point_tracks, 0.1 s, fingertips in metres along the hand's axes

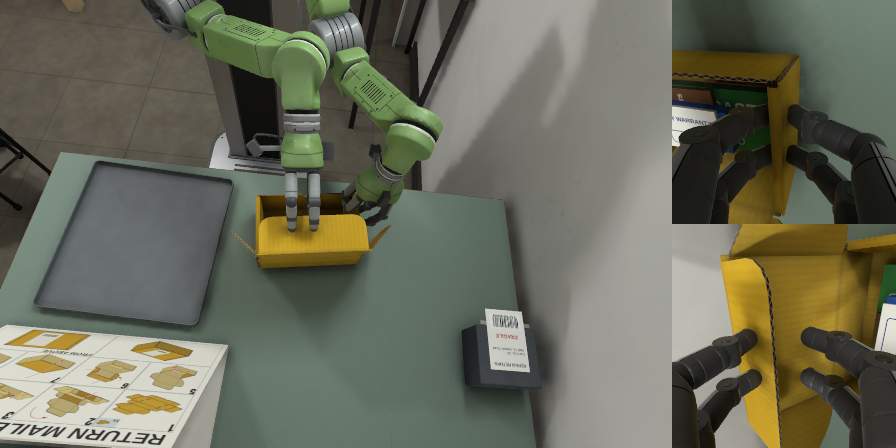R -59 -9 671, -2 95 31, -11 -31 94, 32, tips 18 -27 146, 18 21 147, -18 21 146, -18 -27 146. L 48 -19 831, -32 52 79, 94 10 32, 3, tips 18 8 146, 18 -12 146, -18 -12 146, -18 8 146. Base. Camera 808, 10 -41 -91
0: (301.1, 148.8, 0.634)
1: (301.8, 222.4, 0.646)
2: (301.1, 213.6, 0.696)
3 thumb: (0.018, -0.027, 0.146)
4 index: (0.018, 0.021, 0.147)
5 middle: (-0.018, 0.021, 0.146)
6 ring: (-0.018, -0.027, 0.146)
10: (380.0, 180.9, 0.736)
11: (362.1, 214.8, 0.835)
12: (352.1, 213.7, 0.827)
13 thumb: (0.018, 0.008, 0.146)
14 index: (0.018, -0.012, 0.146)
15 middle: (-0.018, -0.012, 0.146)
16 ring: (-0.018, 0.008, 0.146)
base: (0.000, 0.000, 0.000)

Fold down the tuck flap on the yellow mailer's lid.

0: (300.6, 152.4, 0.648)
1: (301.1, 222.6, 0.671)
2: (300.5, 215.8, 0.705)
3 thumb: (0.018, -0.020, 0.144)
4 index: (0.018, 0.012, 0.143)
5 middle: (-0.018, 0.012, 0.143)
6 ring: (-0.018, -0.017, 0.144)
10: (380.3, 180.8, 0.736)
11: (361.5, 214.7, 0.834)
12: (353.0, 213.8, 0.828)
13 thumb: (0.018, -0.014, 0.133)
14 index: (0.018, 0.023, 0.124)
15 middle: (-0.018, 0.023, 0.125)
16 ring: (-0.018, -0.023, 0.127)
